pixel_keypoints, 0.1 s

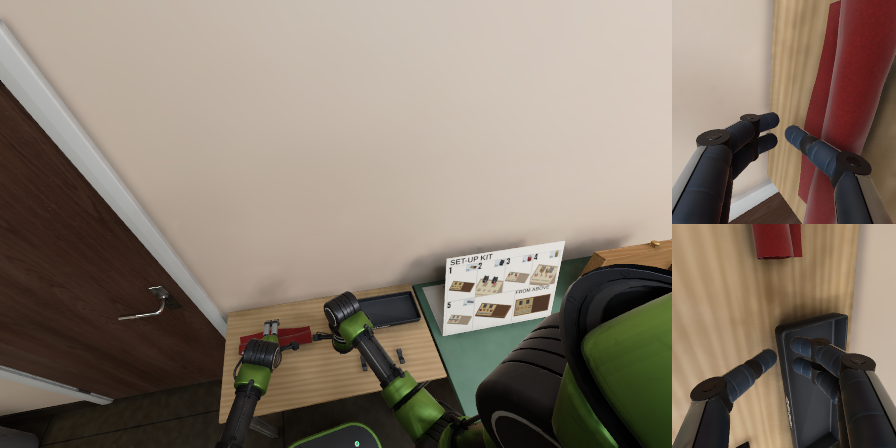R 13 354 889, -6 31 95, -13 -94 30, 14, tips 0 -16 145, 12 15 146, -12 15 146. L -206 351 918, -11 -21 97, 8 97 22, 6, tips 0 9 144, 12 -13 147, -12 -13 146. Base. Camera 1828, 0 -66 -75

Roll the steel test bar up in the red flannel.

R506666500504667502502655499t500500500i500500500m500500500 L434673531438648528437634526t500509503i500500500m500499500 B500500500
